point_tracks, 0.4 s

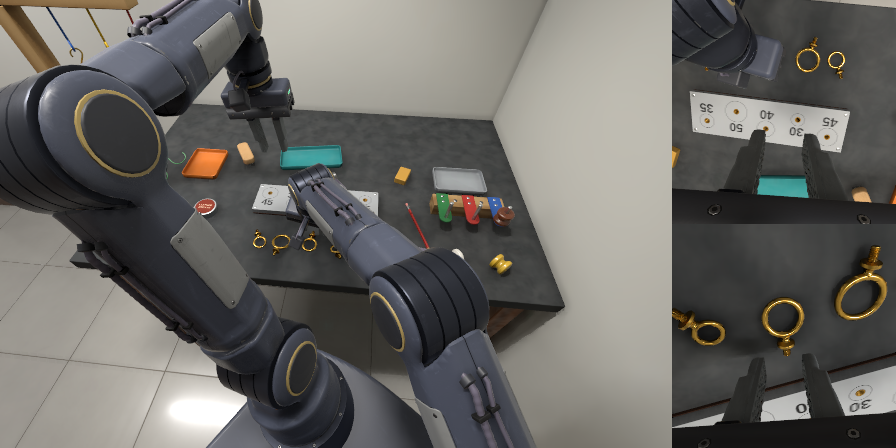R -56 9 754, -6 34 94, -96 -26 4, 30. L -124 -158 598, 11 61 79, -99 -1 14, 30. Camera 650, 0 -62 -78
0: (312.1, 208.0, 0.642)
1: (322.3, 229.4, 0.753)
2: (303.2, 224.1, 0.755)
10: (253.4, 84.8, 0.504)
11: (260.6, 143.8, 0.602)
12: (285.0, 143.0, 0.595)

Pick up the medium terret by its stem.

0: (312.1, 207.6, 0.645)
1: (319.6, 228.4, 0.757)
2: (305.6, 224.6, 0.758)
10: (253.2, 85.0, 0.504)
11: (260.5, 143.9, 0.602)
12: (284.9, 143.1, 0.595)
